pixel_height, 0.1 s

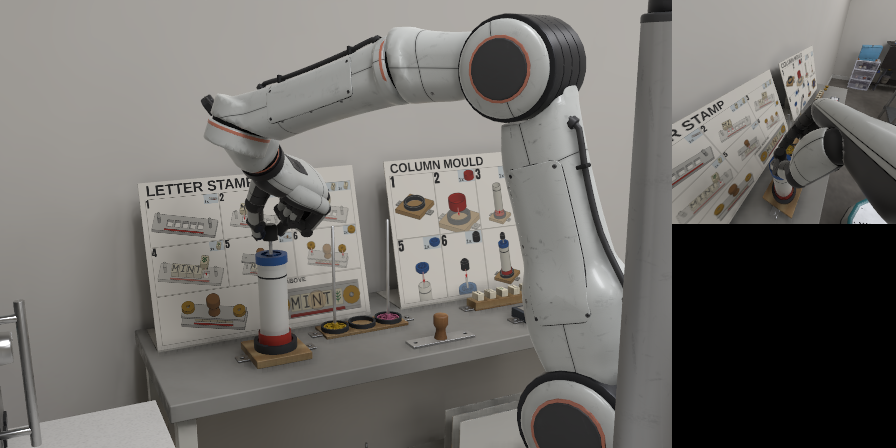R -115 289 1222, -33 81 48, 82 -1 57, 9, tips 23 45 176, 23 86 177, 9 65 89, -15 61 79, -32 60 72. Camera 515, -1 23 97, 100 2 0

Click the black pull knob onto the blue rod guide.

R272234215499500498491t501525492i503477492m500500500r501500500l501499500
